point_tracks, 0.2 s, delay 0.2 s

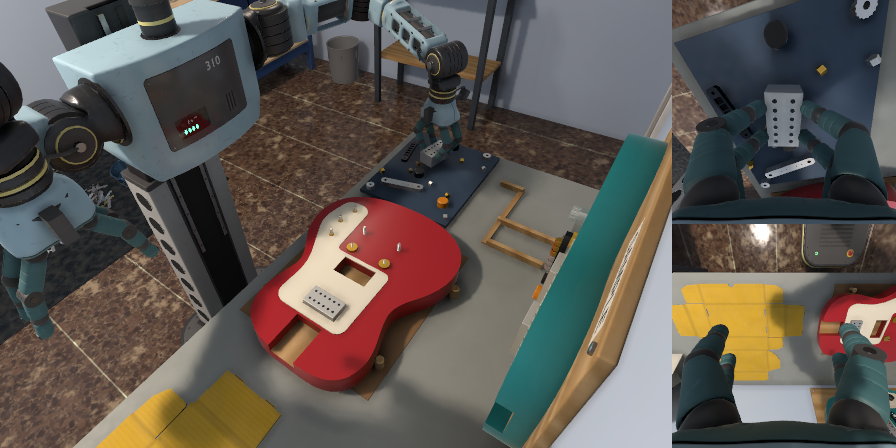R -276 60 482, 7 70 71, 60 -60 53, 112, tips 19 -66 131, 19 66 131, -19 66 131, -19 -66 131. L 247 -188 1053, 7 70 71, 61 53 -59, 32, tips 18 23 130, 19 -24 131, -19 -24 131, -19 24 131. Base. Camera 684, -7 -71 -71
0: (28.4, 197.0, 0.398)
1: (32.8, 318.2, 0.447)
2: (139.2, 240.5, 0.518)
3: (0.019, -0.066, 0.131)
4: (0.019, 0.066, 0.131)
5: (-0.019, 0.066, 0.131)
6: (-0.019, -0.066, 0.131)
10: (440.3, 102.4, 0.968)
11: (443.3, 150.9, 1.038)
12: (427.6, 142.0, 1.068)
13: (0.018, 0.023, 0.130)
14: (0.019, -0.024, 0.131)
15: (-0.019, -0.024, 0.131)
16: (-0.019, 0.024, 0.131)
base: (0.000, 0.000, 0.000)

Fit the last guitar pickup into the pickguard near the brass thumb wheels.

0: (28.2, 197.0, 0.398)
1: (32.8, 318.2, 0.447)
2: (139.1, 240.4, 0.518)
10: (425.1, 106.6, 0.884)
11: (425.1, 158.5, 0.957)
12: (417.0, 149.8, 0.982)
13: (0.018, 0.003, 0.123)
14: (0.019, 0.007, 0.117)
15: (-0.019, 0.007, 0.117)
16: (-0.019, -0.007, 0.117)
